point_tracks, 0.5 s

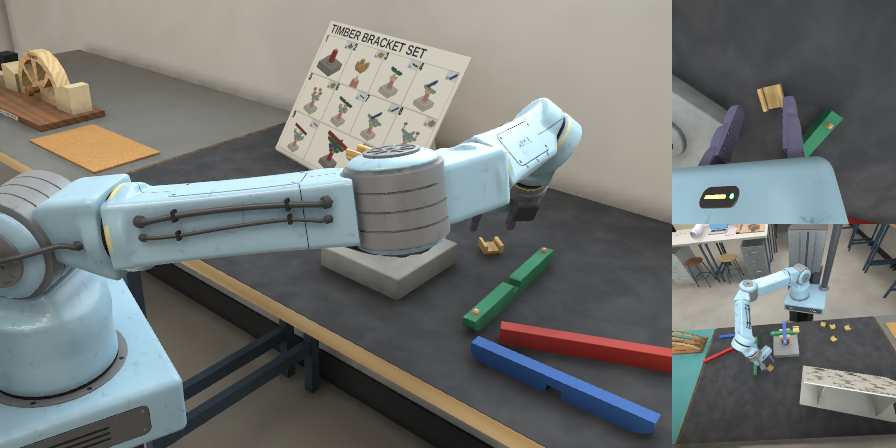R 267 -4 1071, -3 58 81, 100 -3 7, 48. Base. Camera 1352, 0 -90 -45
0: (526.3, 171.0, 0.974)
1: (485.0, 221.4, 1.069)
2: (527.5, 220.0, 1.074)
base: (0.000, 0.000, 0.000)

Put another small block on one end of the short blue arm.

0: (525.7, 176.6, 0.980)
1: (484.3, 226.4, 1.075)
2: (526.4, 224.5, 1.080)
